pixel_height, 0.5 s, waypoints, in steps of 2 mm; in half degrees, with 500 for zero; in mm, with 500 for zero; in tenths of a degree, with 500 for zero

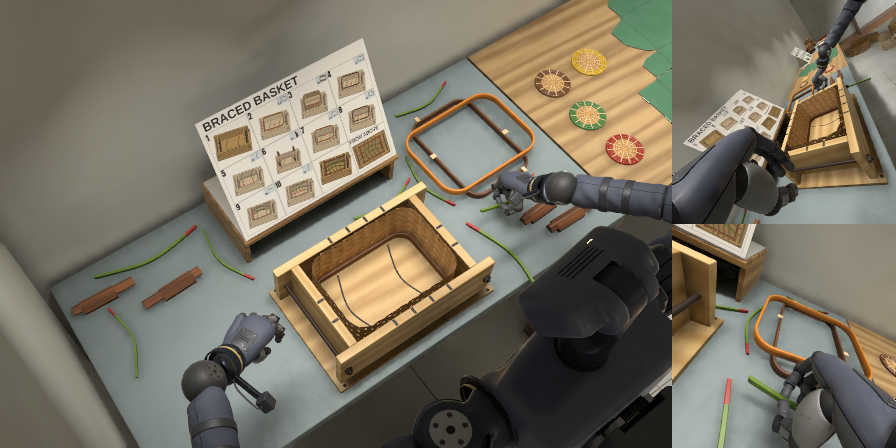R 394 1611 1021, -19 98 -9, -40 0 92, 0, tips 18 37 106, 19 52 108, 6 44 63, -10 42 56, -21 38 54. L -124 1387 575, 15 95 27, -47 31 -83, 14, tips 15 -32 125, 24 -61 125, 6 -61 125, -10 -40 66, -22 -39 60. Base. Camera 2410, 0 86 52, 100 0 0

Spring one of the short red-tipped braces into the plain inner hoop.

R500201418500467501501t502517489i503484489m500500500r500500499l501500500 L269342512500500500501t500501500i500499500m500500500r500500500l500500500
